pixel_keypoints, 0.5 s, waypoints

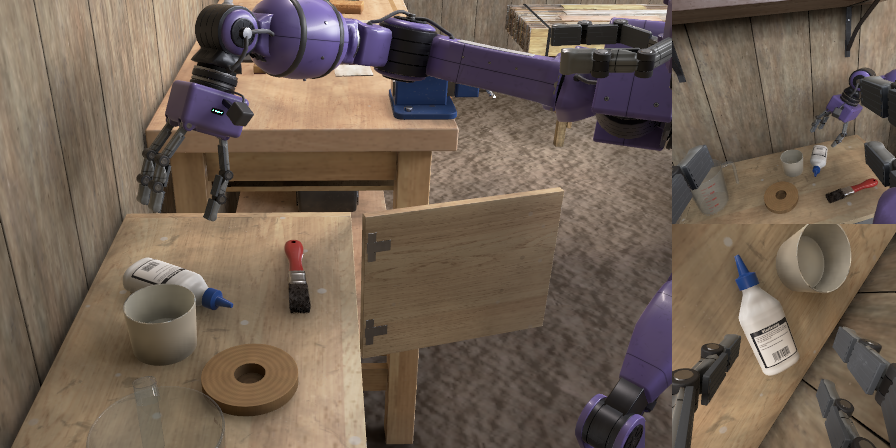R -217 -31 1063, -27 96 8, -82 -18 -55, 81. L 213 -184 726, -98 -3 20, 19 -56 81, 128. Camera 1423, 0 -88 -48

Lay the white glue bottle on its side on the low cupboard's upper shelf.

R376359445377468495325482469 L848211500714178500722259500
